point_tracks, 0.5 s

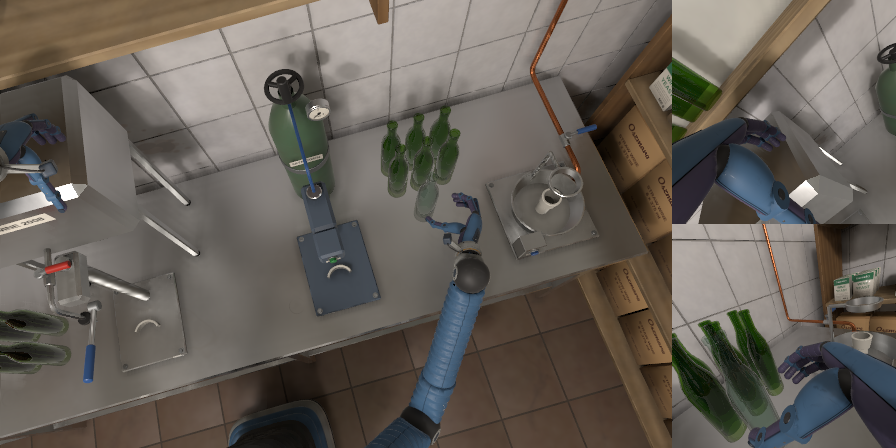R 296 -41 1340, -49 -45 75, 78 -61 14, 82, tips 15 -7 143, 23 90 142, 6 90 142, -10 91 137. L -483 -92 844, 8 32 95, 26 91 -33, 116, tips 15 27 139, 23 -111 142, 6 -111 142, -11 -111 137. Camera 1459, -8 -32 -95
0: (472.8, 228.0, 1.250)
1: (428.4, 219.5, 1.333)
2: (456.1, 197.0, 1.347)
3: (0.015, -0.007, 0.143)
4: (0.023, 0.090, 0.142)
5: (0.006, 0.090, 0.142)
6: (-0.010, 0.091, 0.137)
10: (7.3, 136.6, 0.731)
11: (59.9, 205.3, 0.822)
12: (54.1, 136.8, 0.867)
13: (0.015, 0.027, 0.139)
14: (0.023, -0.111, 0.142)
15: (0.006, -0.111, 0.142)
16: (-0.011, -0.111, 0.137)

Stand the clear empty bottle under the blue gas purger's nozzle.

0: (455.2, 216.2, 1.302)
1: (414.5, 207.9, 1.385)
2: (439.5, 187.9, 1.398)
3: (0.015, -0.002, 0.143)
4: (0.023, 0.084, 0.142)
5: (0.006, 0.085, 0.142)
6: (-0.010, 0.089, 0.137)
10: (7.5, 136.4, 0.731)
11: (60.0, 205.1, 0.822)
12: (54.2, 136.6, 0.867)
